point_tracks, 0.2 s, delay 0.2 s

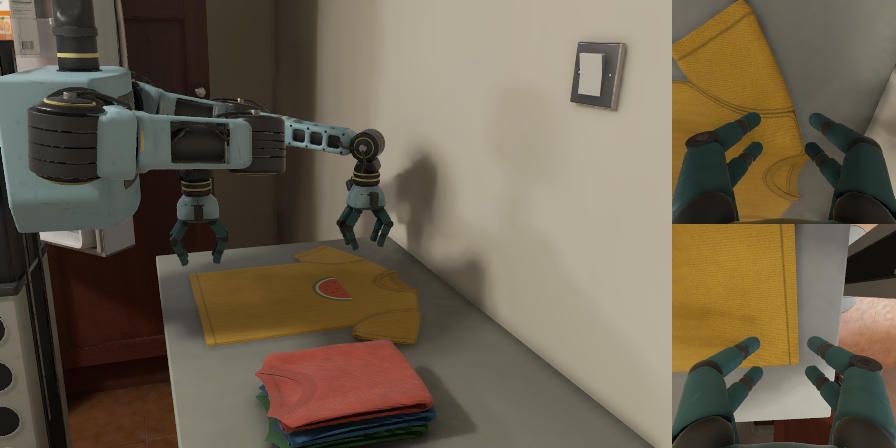R -285 66 1263, -2 96 30, -97 6 -24, 48, tips 19 -32 131, 19 32 131, -19 32 131, -19 -32 131. L 65 37 1387, -2 95 30, 91 -10 39, 49, tips 19 33 131, 19 -32 131, -19 -32 131, -19 32 131. Base. Camera 1292, 2 -95 -30
0: (196.4, 199.0, 1.228)
1: (215.8, 253.1, 1.272)
2: (182.5, 255.3, 1.255)
3: (0.019, -0.032, 0.131)
4: (0.019, 0.032, 0.131)
5: (-0.019, 0.032, 0.131)
6: (-0.019, -0.032, 0.131)
10: (365.2, 188.7, 1.350)
11: (376.6, 237.4, 1.400)
12: (349.8, 240.9, 1.373)
13: (0.019, 0.033, 0.131)
14: (0.019, -0.032, 0.131)
15: (-0.019, -0.032, 0.131)
16: (-0.019, 0.032, 0.131)
base: (0.000, 0.000, 0.000)

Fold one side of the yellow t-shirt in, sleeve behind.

0: (194.4, 207.5, 1.241)
1: (213.1, 260.3, 1.287)
2: (181.7, 263.4, 1.267)
3: (0.019, -0.031, 0.132)
4: (0.019, 0.031, 0.131)
5: (-0.019, 0.031, 0.131)
6: (-0.019, -0.031, 0.131)
10: (366.1, 195.9, 1.357)
11: (377.0, 243.8, 1.409)
12: (351.5, 248.2, 1.378)
14: (0.019, -0.033, 0.131)
15: (-0.019, -0.033, 0.131)
16: (-0.019, 0.033, 0.131)
